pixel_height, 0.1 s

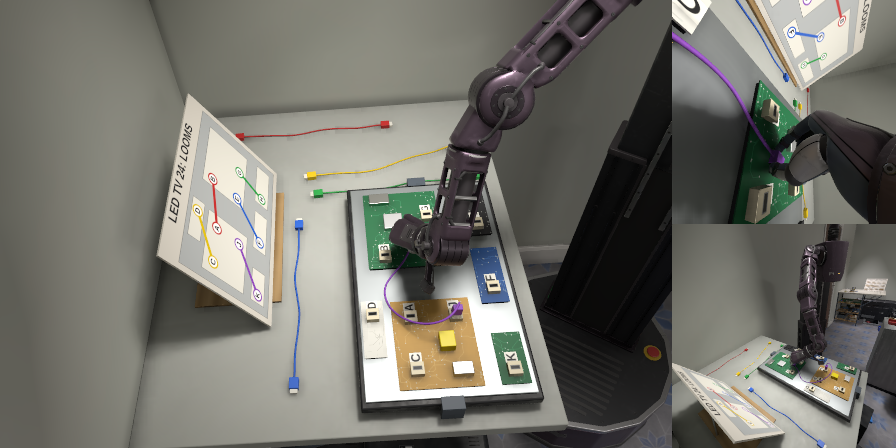R 95 977 727, 24 85 46, -85 -4 53, 6, tips 12 25 104, 17 50 106, 5 37 57, -8 34 51, -17 33 46. Base. Camera 1040, -5 78 63, 100 6 0

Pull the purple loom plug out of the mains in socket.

R410242065500500500494t503517494i500482493m500500498r500500499l500500499 B500500500
